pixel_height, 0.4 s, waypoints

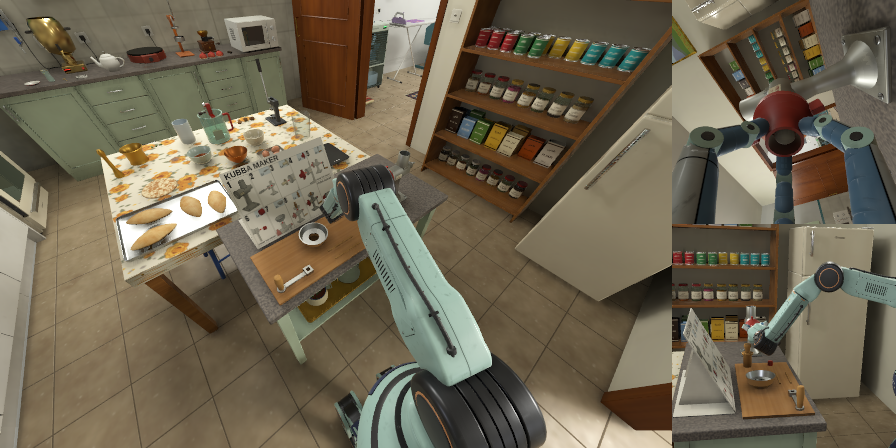R 175 581 750, 74 1 67, -54 60 59, 36, tips 0 -26 146, 23 12 146, -23 13 146. Base. Camera 731, 0 75 67, 100 0 0

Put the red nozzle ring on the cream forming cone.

R376171176508505506551t500468501i529518500m474515501 B500500500
